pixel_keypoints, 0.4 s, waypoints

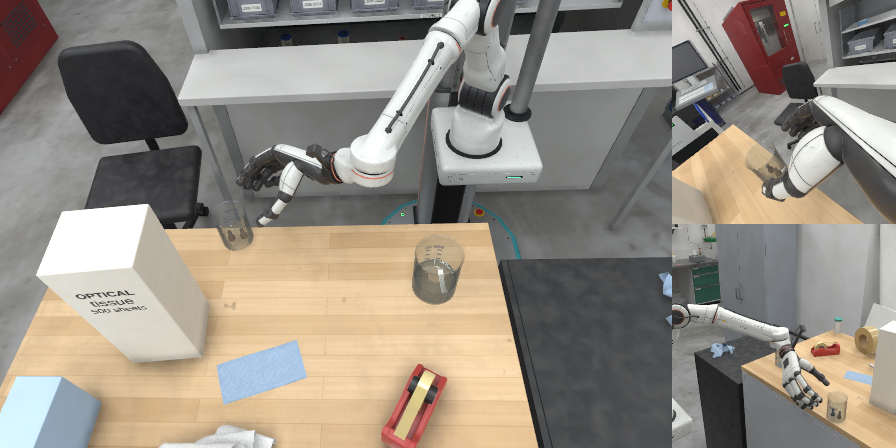R -180 -56 1001, -71 64 28, -41 -70 58, 103, tips 21 3 176, 30 127 178, 6 128 178, -18 129 173, -39 132 153. Camera 846, -7 -62 -79

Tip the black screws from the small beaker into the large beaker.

R438433519409512524396464512t500510500i500493500m500492500r500492500l500492502
